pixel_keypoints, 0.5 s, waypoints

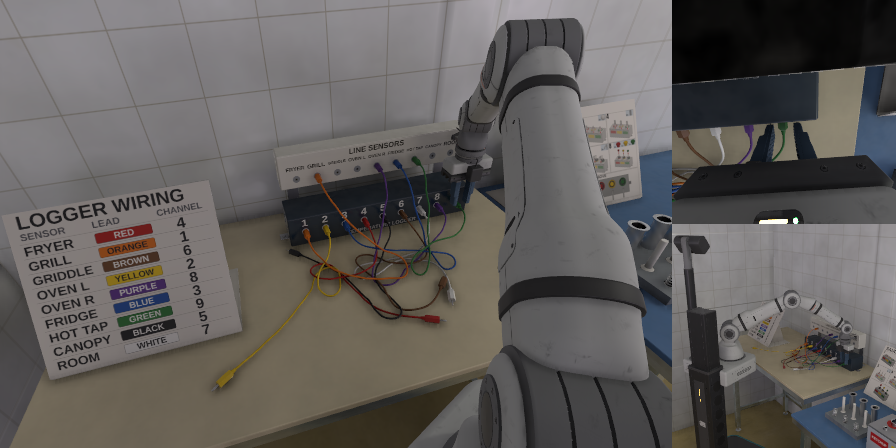R 331 -66 928, 4 80 60, 96 -19 19, 27. Base. Camera 568, -5 -81 -58

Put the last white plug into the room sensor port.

R671378371652455370663444390 B500500500
